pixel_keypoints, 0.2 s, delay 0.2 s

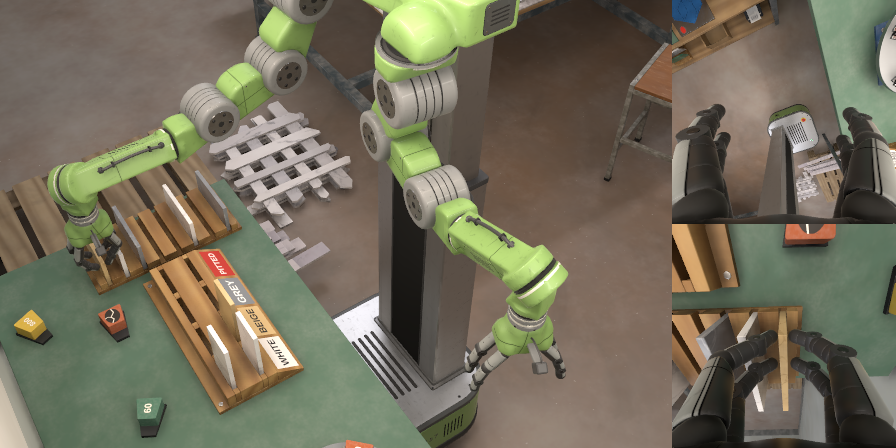R -515 71 1828, -4 59 81, -85 40 -34, 11, tips 19 -14 146, 18 13 147, -18 15 146, -18 -16 146. L 305 248 1436, 4 68 73, -99 13 -7, 126, tips 18 74 147, 18 -74 147, -18 -74 147, -18 74 147. Base. Camera 1447, -4 -68 -73

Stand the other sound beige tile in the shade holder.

R252501502269546502258553503t500503500i500496500m500495500r500505500 L685653500 B500500500
